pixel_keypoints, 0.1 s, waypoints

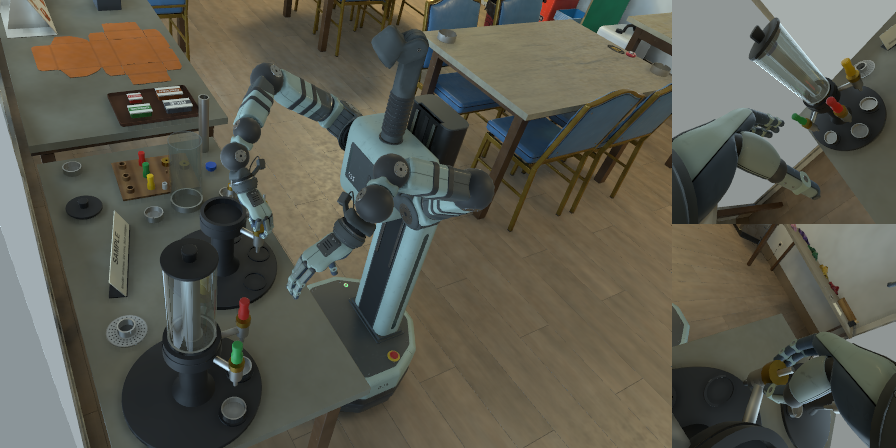R -199 13 1416, -15 73 66, 69 56 -46, 27, tips 11 18 104, 20 57 105, 5 58 105, -8 34 50. L -45 108 1074, -16 73 67, 84 -26 48, 81, tips 13 10 103, 18 -89 104, 3 -89 105, -11 -90 102. Base. Camera 1939, 16 -73 -66

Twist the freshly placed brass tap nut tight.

R426453499423500500425512499t503515497i499492499m500493498r500500500 L486517500498570500454593500 B500500500
